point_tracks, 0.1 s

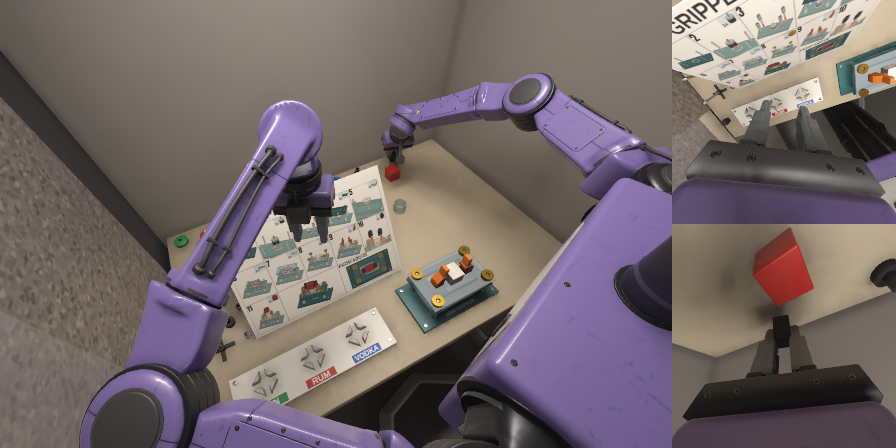R 202 -255 1098, 0 23 97, -99 14 -4, 20. L -46 16 558, 7 64 76, 99 4 -12, 37. Base. Camera 747, -7 -64 -77
0: (398.2, 134.7, 0.981)
1: (396.9, 151.1, 1.098)
2: (385.9, 152.6, 1.097)
10: (299.9, 183.0, 0.466)
11: (325.4, 232.6, 0.555)
12: (294.8, 231.2, 0.561)
base: (0.000, 0.000, 0.000)

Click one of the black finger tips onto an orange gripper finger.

0: (399.2, 131.0, 0.925)
1: (399.3, 154.6, 1.033)
2: (393.3, 154.3, 1.037)
10: (299.8, 183.4, 0.465)
11: (325.3, 233.0, 0.554)
12: (294.7, 231.6, 0.560)
